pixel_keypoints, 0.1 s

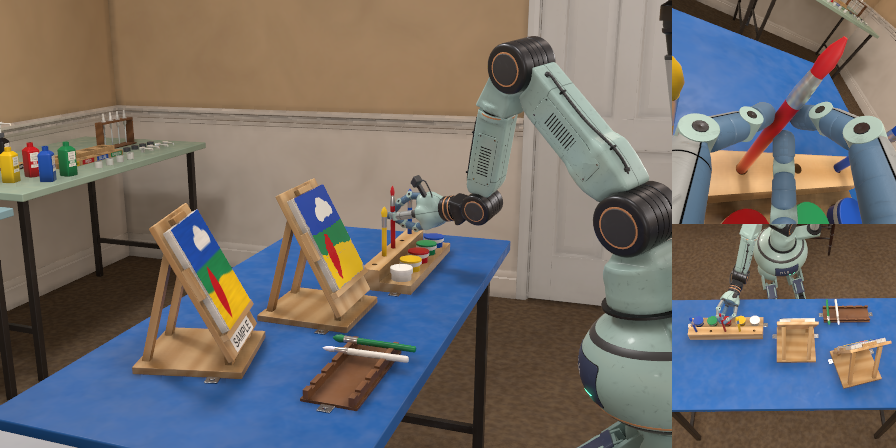R 147 -24 1956, -72 7 69, 67 -19 72, 13, tips 0 -16 147, 11 7 146, -13 7 145. Base. Camera 608, -1 -97 -25

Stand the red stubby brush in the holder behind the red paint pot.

R597482501556489503560486498t500507497i499496499m500497499 B500500500
